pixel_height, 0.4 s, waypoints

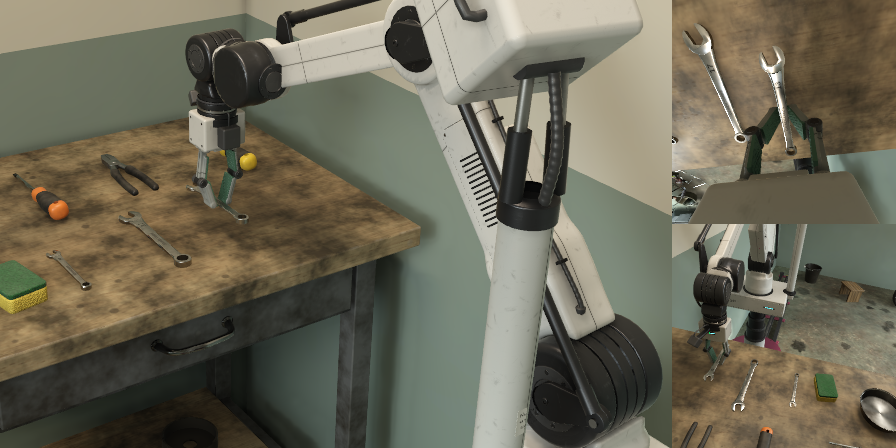R -168 813 1676, -1 100 0, 80 0 59, 14. Camera 873, 2 45 89, 100 -4 0

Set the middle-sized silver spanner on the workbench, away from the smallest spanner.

R269205028500500499486
